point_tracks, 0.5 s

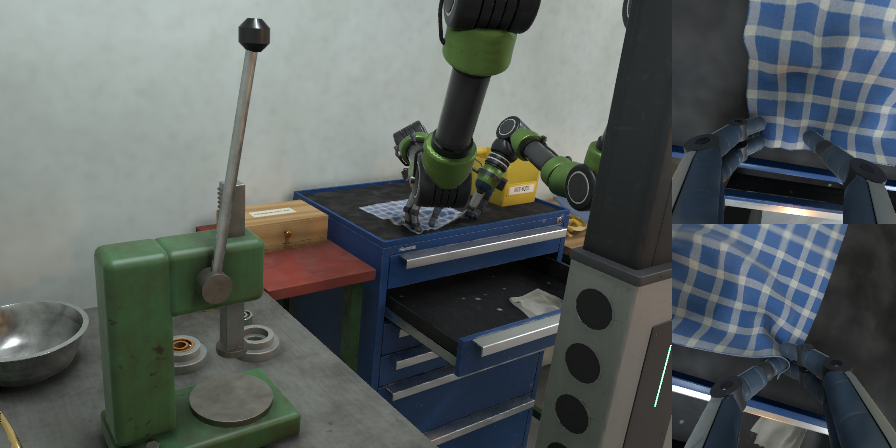R 373 -33 1705, -24 76 60, 54 -41 73, 0, tips 0 -4 144, 12 4 146, -12 5 146. L 227 -2 1614, -5 94 33, 79 -16 59, 40, tips 0 29 146, 12 -28 147, -12 -28 147. Base. Camera 1489, 6 -94 -33
0: (488.8, 175.3, 1.633)
1: (470.2, 212.2, 1.698)
2: (472.9, 209.3, 1.712)
3: (0.000, -0.004, 0.144)
4: (0.012, 0.004, 0.146)
5: (-0.012, 0.005, 0.146)
10: (427.7, 177.4, 1.575)
11: (431.1, 220.4, 1.632)
12: (414.6, 224.2, 1.596)
13: (0.000, 0.029, 0.146)
14: (0.012, -0.028, 0.147)
15: (-0.012, -0.028, 0.147)
base: (0.000, 0.000, 0.000)

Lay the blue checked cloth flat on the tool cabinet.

0: (488.7, 175.4, 1.633)
1: (467.6, 214.9, 1.685)
2: (475.3, 206.8, 1.726)
3: (0.000, -0.028, 0.146)
4: (0.012, 0.027, 0.147)
5: (-0.012, 0.026, 0.147)
10: (427.6, 178.3, 1.575)
11: (431.3, 221.2, 1.633)
12: (414.2, 225.2, 1.596)
13: (0.000, 0.029, 0.145)
14: (0.012, -0.030, 0.147)
15: (-0.012, -0.030, 0.147)
